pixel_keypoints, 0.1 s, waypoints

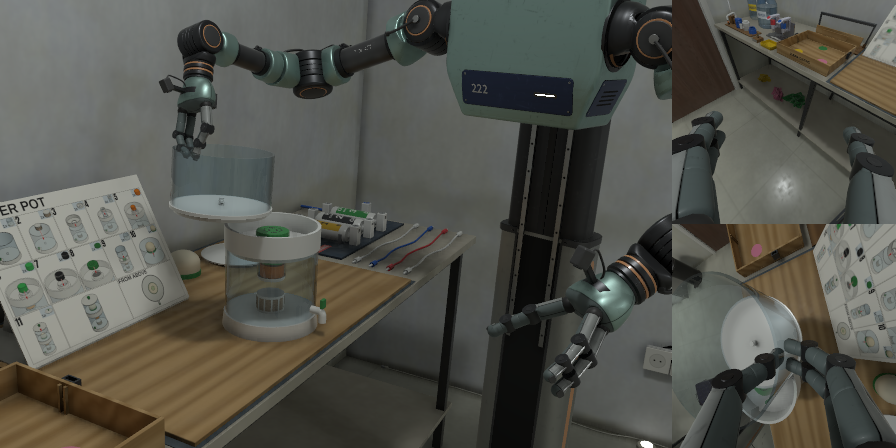R -280 -143 1340, -2 98 -20, -75 12 65, 0, tips 0 -7 145, 12 7 146, -12 8 146. L 238 159 849, -84 54 -8, -25 -25 94, 126, tips 0 75 145, 12 -74 147, -12 -74 147. Base. Camera 597, 5 -96 -27

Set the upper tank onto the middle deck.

R365302506365385504358388507t500534475i500473484m500474485 L766602508662646507722719508 B456489498
